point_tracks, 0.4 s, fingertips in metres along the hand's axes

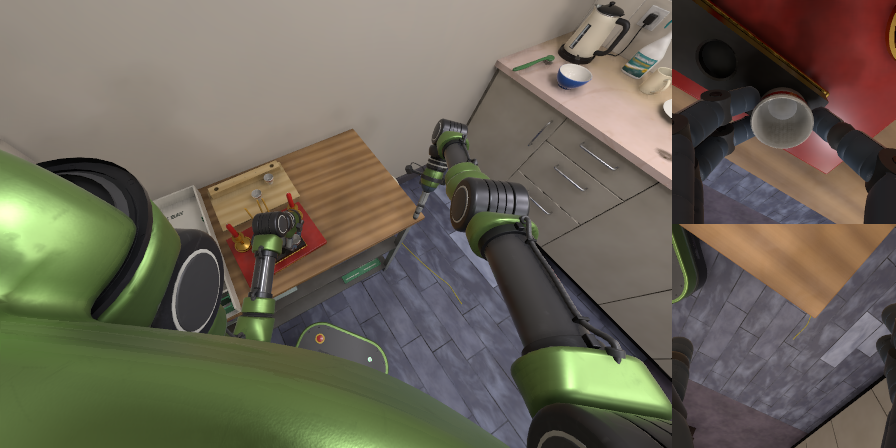R 296 -90 887, 0 47 88, 35 -82 44, 126, tips 0 -75 146, 12 74 147, -12 74 147. L -148 55 921, 0 48 88, 42 -79 44, 33, tips 0 26 145, 12 -25 147, -12 -24 147. Base. Camera 911, 0 -47 -88
0: (431.2, 175.2, 0.782)
1: (415.3, 214.0, 0.855)
2: (423.9, 181.4, 0.920)
3 thumb: (0.000, -0.075, 0.146)
4 index: (0.012, 0.074, 0.147)
5 middle: (-0.012, 0.074, 0.147)
10: (288.7, 222.1, 0.815)
11: (297.6, 232.3, 0.932)
12: (290.4, 244.3, 0.909)
13 thumb: (0.000, 0.026, 0.145)
14 index: (0.012, -0.025, 0.147)
15 middle: (-0.012, -0.024, 0.147)
base: (0.000, 0.000, 0.000)

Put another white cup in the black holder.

0: (431.2, 175.2, 0.781)
1: (415.3, 214.0, 0.855)
2: (423.9, 181.4, 0.919)
10: (289.6, 216.9, 0.796)
11: (299.6, 225.8, 0.917)
12: (289.7, 242.0, 0.886)
13 thumb: (0.000, 0.034, 0.145)
14 index: (0.012, -0.033, 0.147)
15 middle: (-0.012, -0.033, 0.147)
